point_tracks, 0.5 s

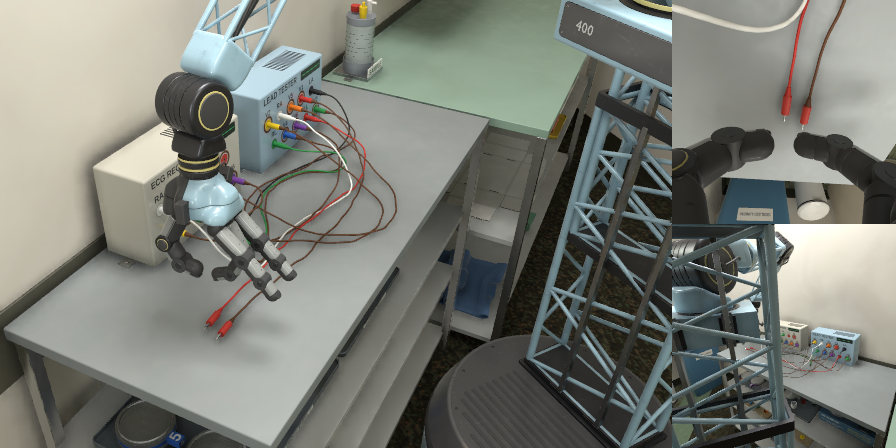R -202 81 1094, -2 89 45, 95 16 -28, 16, tips 0 -21 158, 30 125 157, 0 19 160, -30 124 157. Base. Camera 790, 4 -82 -57
0: (201.4, 205.6, 1.040)
1: (196.6, 272.4, 1.099)
2: (217.0, 276.5, 1.089)
3: (0.000, -0.021, 0.158)
4: (0.030, 0.125, 0.157)
5: (0.000, 0.019, 0.160)
6: (-0.030, 0.124, 0.157)
base: (0.000, 0.000, 0.000)

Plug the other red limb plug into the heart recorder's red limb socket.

0: (208.6, 216.5, 1.058)
1: (203.9, 282.1, 1.116)
2: (225.0, 284.7, 1.110)
4: (0.030, 0.124, 0.157)
